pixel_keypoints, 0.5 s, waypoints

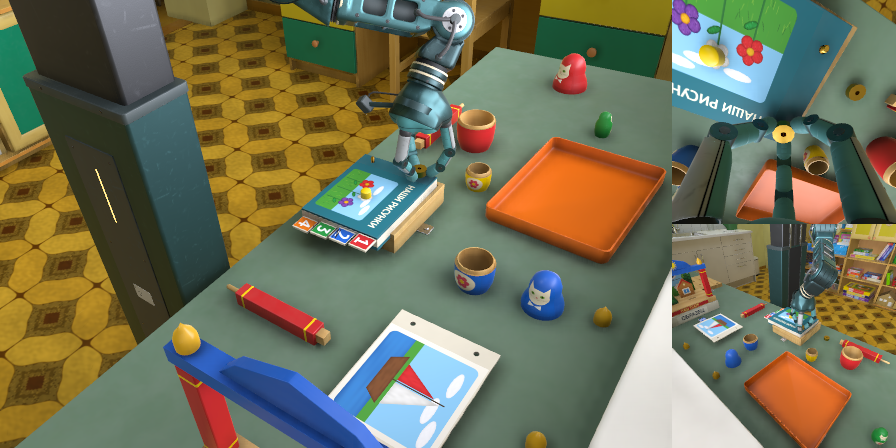R 143 -95 1052, 7 77 63, 67 -50 54, 19, tips 0 -19 151, 15 9 151, -16 9 151. Base. Camera 670, -7 -78 -63

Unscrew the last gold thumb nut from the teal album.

R582322500585421501577411498t500512495i485491492m515491492 B500500500
